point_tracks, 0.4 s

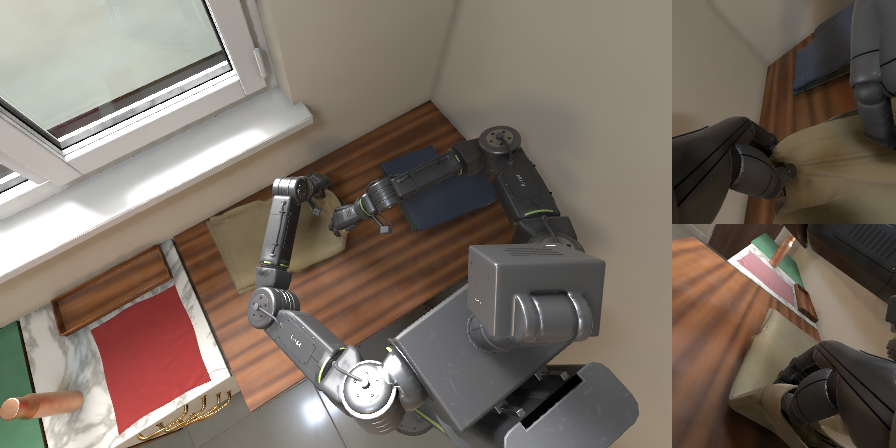R 21 22 1033, -5 39 92, -98 15 -12, 0, tips 12 42 100, 19 52 106, 4 53 106, -11 46 102, -23 46 92. L -42 -87 1079, 5 38 93, -58 77 -28, 0, tips 17 -42 100, 17 -54 106, 4 -46 103, -10 -45 102, -23 -46 92. Base. Camera 1068, -5 -37 -93
0: (345.7, 213.8, 0.923)
1: (345.7, 230.2, 1.035)
2: (339.0, 231.2, 1.032)
3: (0.012, 0.042, 0.100)
4: (0.019, 0.052, 0.106)
5: (0.004, 0.053, 0.106)
6: (-0.011, 0.046, 0.102)
7: (-0.023, 0.046, 0.092)
10: (317.7, 174.9, 0.968)
11: (319.4, 197.1, 1.076)
12: (323.2, 192.2, 1.082)
13: (0.017, -0.042, 0.100)
14: (0.017, -0.054, 0.106)
15: (0.004, -0.046, 0.103)
16: (-0.010, -0.045, 0.102)
17: (-0.023, -0.046, 0.092)
base: (0.000, 0.000, 0.000)

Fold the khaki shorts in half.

0: (334.6, 214.6, 0.894)
1: (337.3, 231.2, 1.005)
2: (330.4, 232.3, 1.004)
3: (0.017, 0.064, 0.086)
4: (0.017, 0.031, 0.097)
5: (0.004, 0.040, 0.100)
6: (-0.011, 0.045, 0.102)
10: (306.4, 176.7, 0.937)
11: (310.8, 197.6, 1.048)
12: (314.8, 192.4, 1.052)
13: (0.018, -0.065, 0.085)
14: (0.017, -0.031, 0.096)
15: (0.004, -0.041, 0.101)
16: (-0.010, -0.046, 0.102)
17: (-0.023, -0.047, 0.092)
